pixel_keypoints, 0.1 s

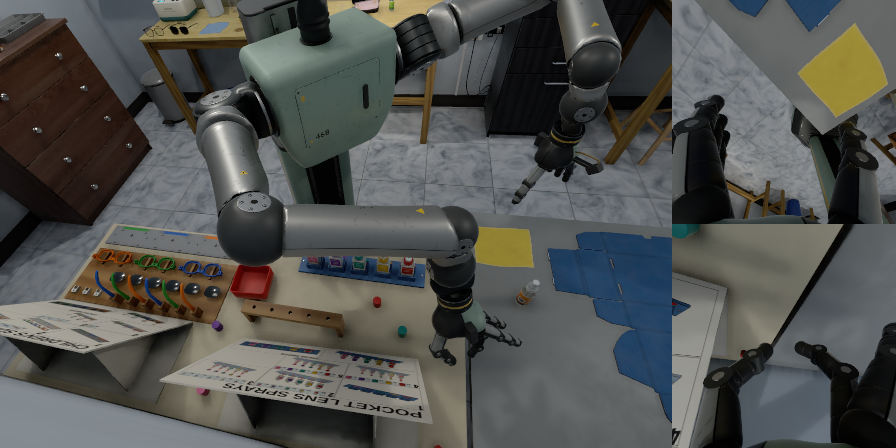R 249 259 654, 26 83 49, 94 -33 5, 24, tips 0 -22 145, 23 103 129, 0 20 146, -23 103 129. L 516 -100 839, 12 59 80, -85 48 -23, 126, tips 0 76 145, 23 -74 147, 0 -74 147, -23 -74 147. Base. Camera 1557, -12 -60 -79

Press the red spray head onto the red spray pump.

R633659491617729486644727473t500500500i500500500m500500500r500500500 L720386500 B500500500
